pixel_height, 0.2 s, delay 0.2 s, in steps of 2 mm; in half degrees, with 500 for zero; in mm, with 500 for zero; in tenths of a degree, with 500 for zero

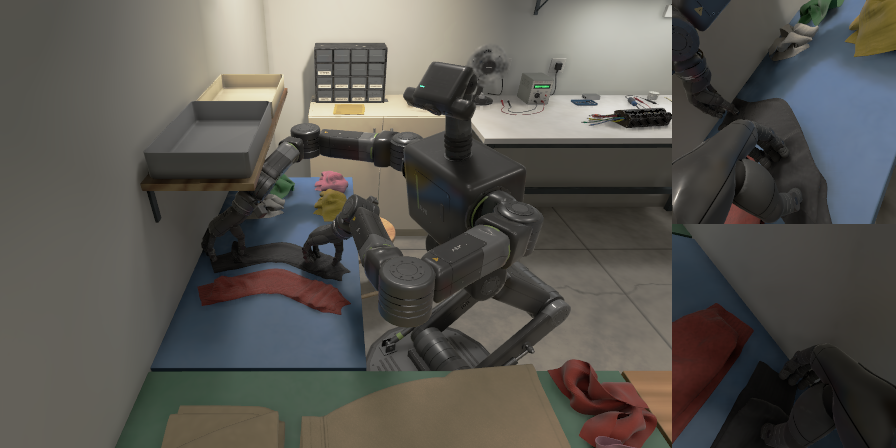R -309 709 933, -5 100 -2, -93 -5 -37, 58, tips 16 8 125, 21 81 125, 4 81 125, -12 82 122, -28 83 109. L -28 709 907, -2 100 1, 85 2 -53, 43, tips 15 -21 124, 21 -77 125, 4 -80 125, -12 -76 122, -28 -78 109. Base. Camera 1538, 0 55 84, 100 0 0

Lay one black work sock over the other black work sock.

R228244425498500505496t499503500i500500500m500500500l500500500 L327251425500500500514t500510501i500494501m500497501r500493500l501495500 B500500500
